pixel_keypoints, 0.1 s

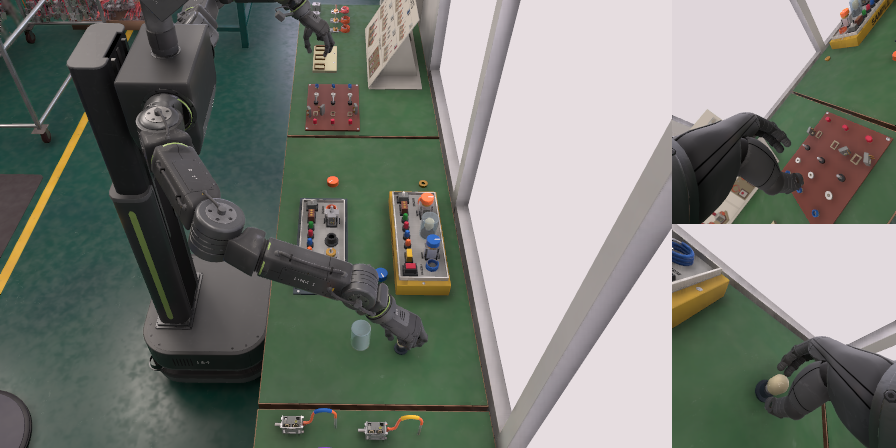R 142 245 1202, -1 68 74, 98 14 -12, 37, tips 12 15 104, 20 64 105, 6 64 105, -8 34 55, -18 33 50. L -56 -525 1707, -1 68 74, -96 -20 17, 36, tips 13 -15 105, 20 -64 106, 6 -64 105, -9 -34 55, -18 -33 50. Base. Camera 1090, 1 -68 -74

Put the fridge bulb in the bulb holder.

R571621500554666500576671501t500505500i500496500m500495500r500500500l500500500 L480185500471239500491243500t499501500r500500500l500500500 B500500500
